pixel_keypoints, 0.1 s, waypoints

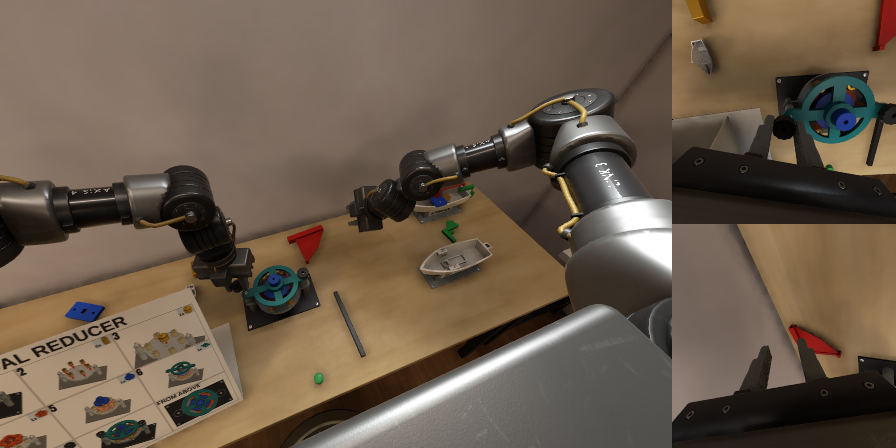R 46 -26 767, -37 12 92, 12 99 -7, 37. L -236 148 638, 0 66 75, 100 -4 4, 28. Base. Camera 711, 0 -66 -75

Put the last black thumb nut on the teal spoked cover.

R536474499514470500516499500 L391550505410590506402594502 B500500500
